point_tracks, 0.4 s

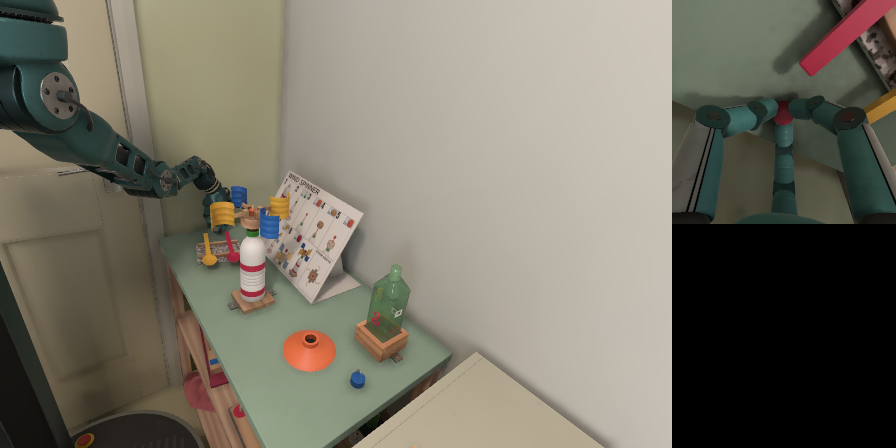R -428 17 1175, -12 90 42, -77 19 -61, 13, tips 0 -16 152, 12 7 152, -13 8 152. Base. Camera 587, 11 -90 -43
0: (215.8, 196.9, 1.125)
1: (221.6, 226.8, 1.186)
2: (212.6, 228.6, 1.165)
3: (0.000, -0.016, 0.152)
4: (0.012, 0.007, 0.152)
5: (-0.013, 0.008, 0.152)
base: (0.000, 0.000, 0.000)

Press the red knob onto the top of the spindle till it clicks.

0: (215.6, 191.5, 1.116)
1: (219.6, 222.3, 1.173)
2: (214.1, 223.4, 1.161)
3: (0.000, 0.001, 0.142)
4: (-0.009, -0.005, 0.138)
5: (0.009, -0.005, 0.137)
